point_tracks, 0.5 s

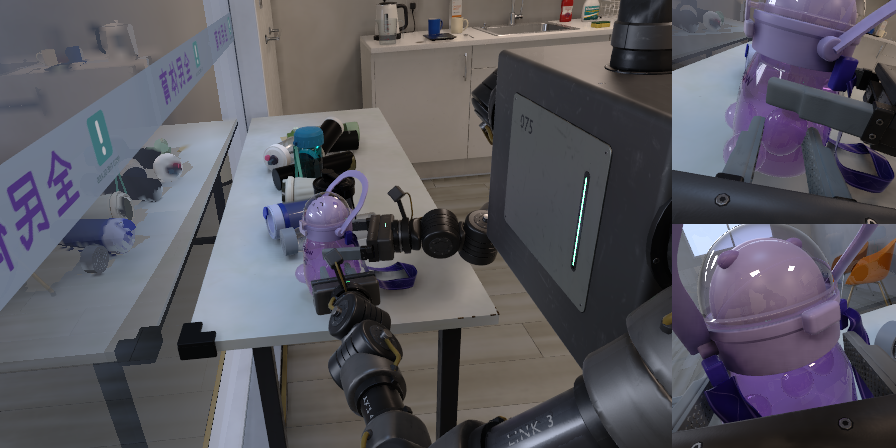R -6 31 1036, -98 6 18, 14 -45 89, 103. L 0 90 993, -17 -30 94, 98 -14 14, 35. Camera 618, -7 -89 -44
0: (392.8, 235.3, 1.014)
1: (327.4, 254.4, 0.981)
2: (336.2, 224.9, 1.090)
10: (347.2, 297.8, 0.881)
11: (349.1, 268.3, 0.997)
12: (320.6, 272.9, 0.989)

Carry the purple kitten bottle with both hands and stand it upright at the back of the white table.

0: (334.0, 235.4, 1.031)
1: (269.9, 255.0, 0.993)
2: (278.4, 228.5, 1.093)
10: (289.1, 297.5, 0.891)
11: (291.3, 269.0, 1.008)
12: (264.1, 274.6, 0.996)
